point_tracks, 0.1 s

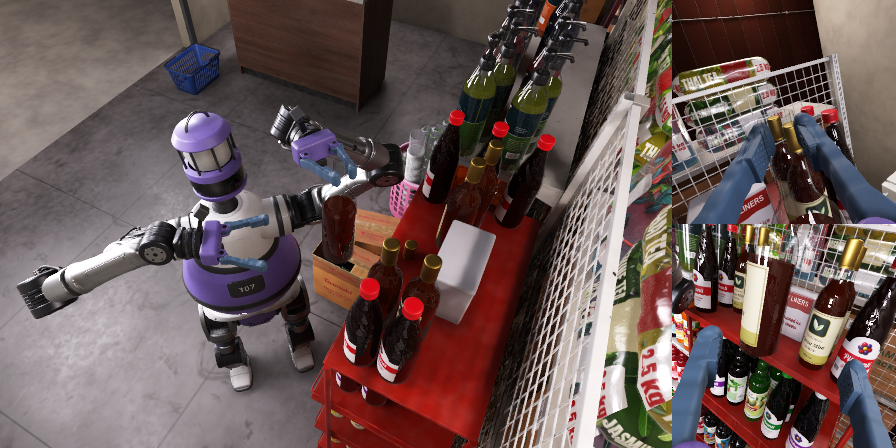R -154 38 917, 100 -1 9, 6 81 -58, 100. L 12 -93 809, 53 57 -63, -85 41 -34, 19. Camera 2326, 1 -61 -79
0: (202.8, 241.9, 0.907)
1: (262.5, 218.1, 0.952)
2: (260.1, 266.1, 0.882)
10: (309.5, 143.1, 0.885)
11: (332.4, 176.5, 0.802)
12: (350.1, 168.7, 0.815)

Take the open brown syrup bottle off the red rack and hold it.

0: (206.7, 240.4, 0.906)
1: (265.3, 214.7, 0.951)
2: (264.7, 261.2, 0.878)
10: (296.6, 155.5, 0.896)
11: (316.1, 189.9, 0.814)
12: (325.9, 186.5, 0.819)
